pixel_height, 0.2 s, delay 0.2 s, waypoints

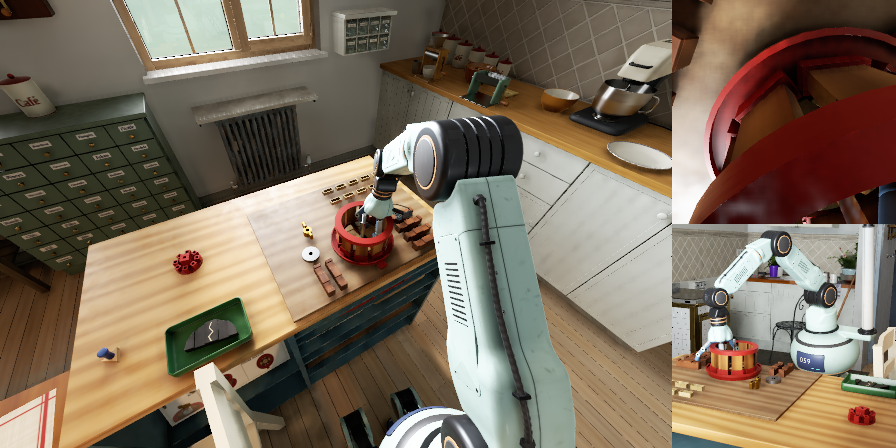R 124 625 548, -7 99 -8, -86 -10 -50, 92, tips 0 -111 126, 24 11 133, -21 11 131. Base. Camera 664, 0 73 68, 100 0 0

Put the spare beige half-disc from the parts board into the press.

R372230038499501500506t500500501i503505502m496503502 B500501500
